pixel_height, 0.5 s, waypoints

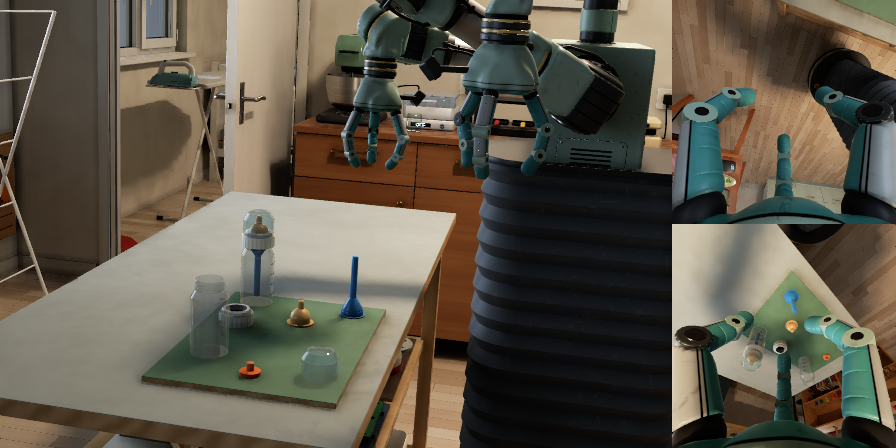R 82 272 1646, -2 100 -4, 0 -4 -100, 60, tips 0 -46 147, 30 17 147, -30 17 147. L 210 185 1142, 1 100 0, -55 1 84, 73, tips 0 47 147, 38 -22 147, -38 -22 147. Camera 565, 1 23 97, 100 -5 0

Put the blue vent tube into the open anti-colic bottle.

R362194233497490502472t500514499i488493498m512493498 L493161380500500500495t500495500i499500500m501501500
